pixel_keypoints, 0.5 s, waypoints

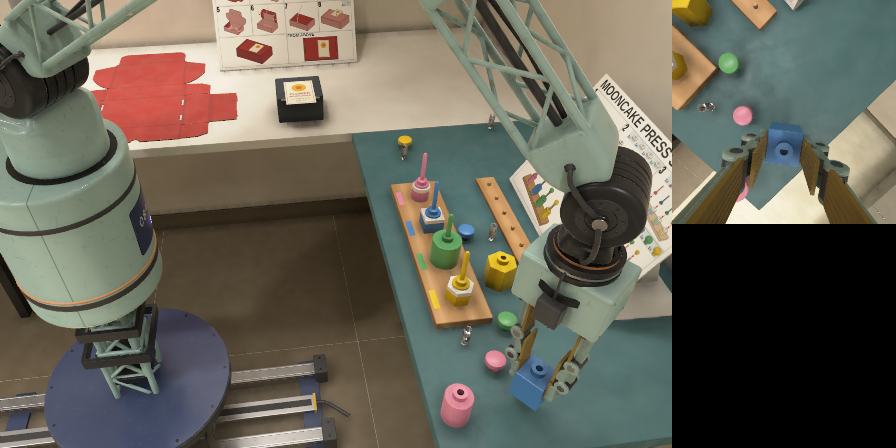R 300 221 851, 1 74 67, 70 47 -54, 45. Base. Camera 1627, 0 -74 -67

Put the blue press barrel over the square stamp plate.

R695453608667522598690554599 B500500500
